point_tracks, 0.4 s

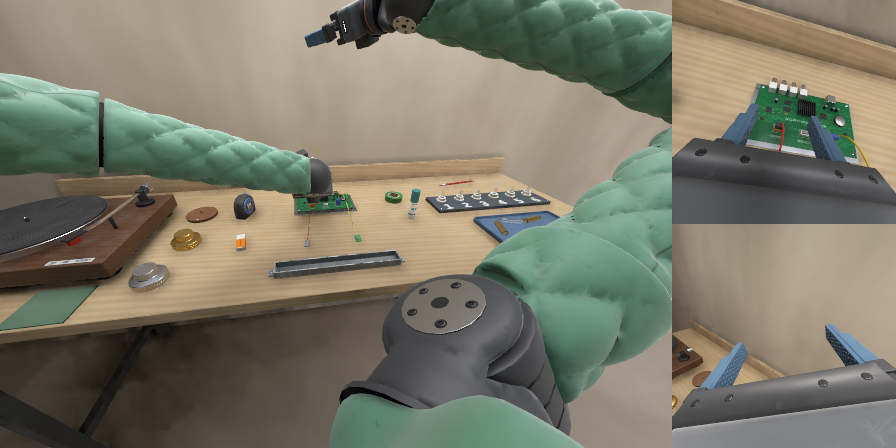R -10 -421 483, -61 -37 70, 71 -65 28, 110. L -80 -97 726, -13 5 99, 99 -8 13, 69. Camera 1225, 0 -84 -55
0: (370.7, 11.5, 0.399)
1: (308.0, 40.3, 0.465)
2: (351.1, 16.1, 0.501)
10: (311.2, 185.1, 0.607)
11: (324.0, 192.3, 0.732)
12: (296.5, 194.0, 0.720)

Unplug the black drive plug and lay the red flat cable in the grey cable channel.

0: (370.7, 11.3, 0.398)
1: (307.8, 40.1, 0.464)
2: (351.0, 15.8, 0.500)
10: (311.6, 191.4, 0.619)
11: (318.3, 197.8, 0.741)
12: (303.1, 198.8, 0.734)
